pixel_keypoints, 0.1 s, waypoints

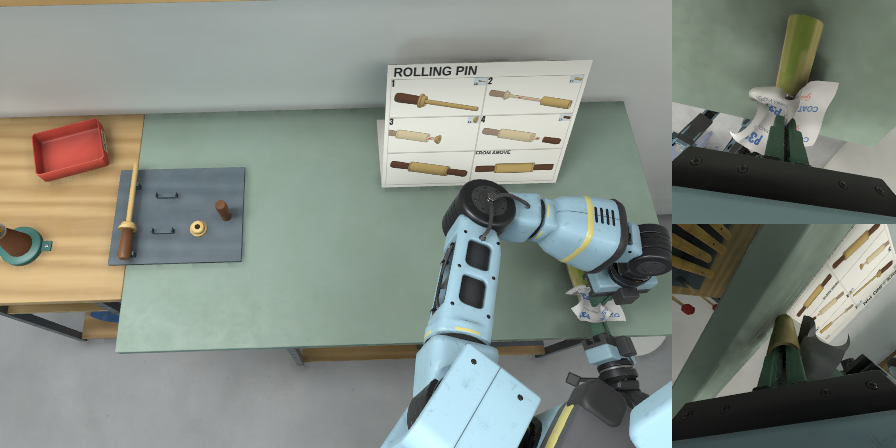R 542 178 1067, -8 -84 53, -77 -28 -57, 7. L 542 157 1041, 2 54 84, 100 -7 2, 3. Base. Camera 1097, 0 -37 -93

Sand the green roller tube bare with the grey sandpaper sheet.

R774705499757624504749619495 L772526540755569536741570536 B501500500
